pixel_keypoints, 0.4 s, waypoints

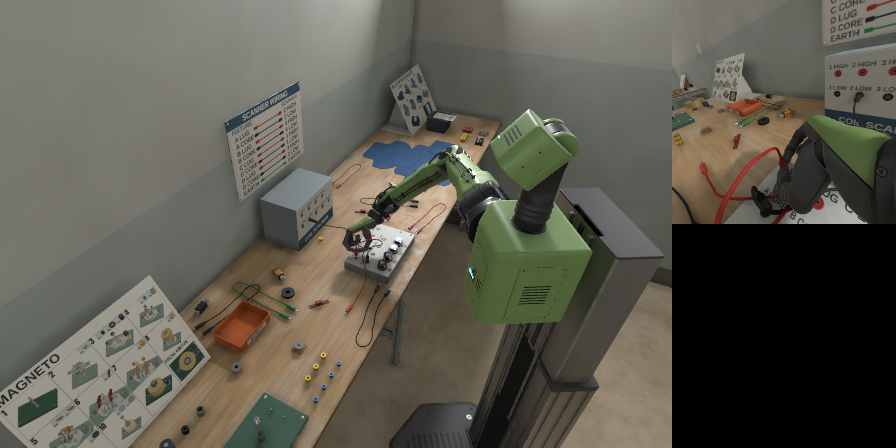R 69 104 1508, -9 99 -10, -100 -8 6, 2, tips 18 34 106, 19 57 108, 7 46 63, -10 44 55. Base. Camera 1059, -1 -79 -61

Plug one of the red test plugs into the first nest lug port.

R521493501520543502516543502t501509495i501490495m500499500r500500500 B500500500
